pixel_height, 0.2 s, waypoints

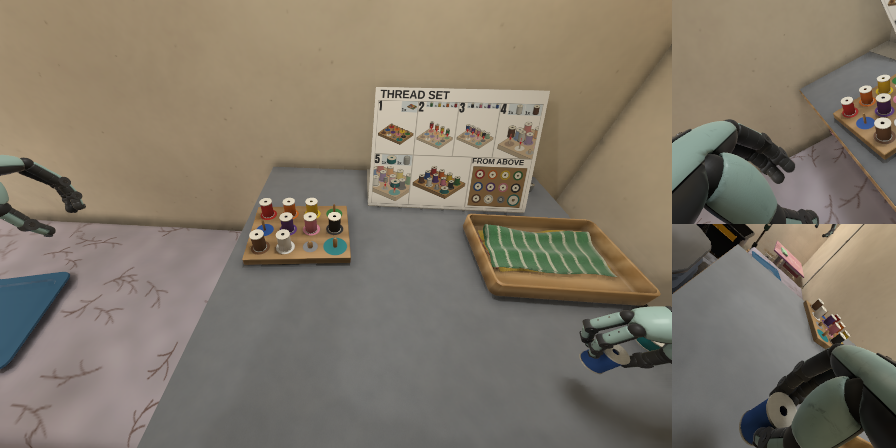R 365 360 131, -13 99 0, -91 -12 41, 23, tips 13 20 104, 18 56 106, 3 56 105. L -366 225 256, 33 94 0, 3 -1 -100, 36, tips 13 -15 104, 18 -64 105, 3 -64 105. Base. Head 0 28. Camera 456, 0 68 73, 100 0 0

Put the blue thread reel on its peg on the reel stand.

R586334111500504500485t502514496i499490497m500498499 L059214232500500500501t500499500m500499500 B500500500
